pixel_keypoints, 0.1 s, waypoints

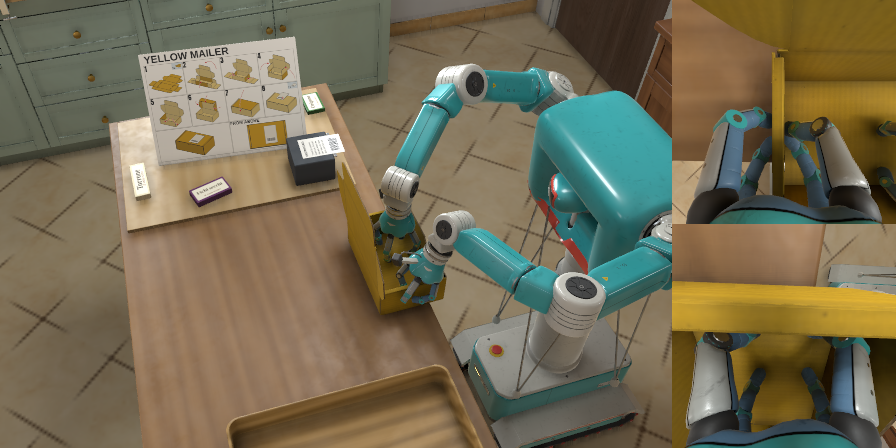R 146 56 1735, 1 68 73, 90 31 -30, 66, tips 0 -40 123, 39 0 123, 0 39 123, -41 0 123. L 163 159 1597, -40 71 58, -82 -56 12, 12, tips 0 6 119, 20 0 119, 0 -19 118, -7 0 117. Base. Camera 1329, -2 -68 -73

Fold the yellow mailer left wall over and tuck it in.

R560486504543528504572544505t500500500i500500500m500498500r499500500 L595556506567605507574613507t500493496i495500498m500506498r508500495 B500500500
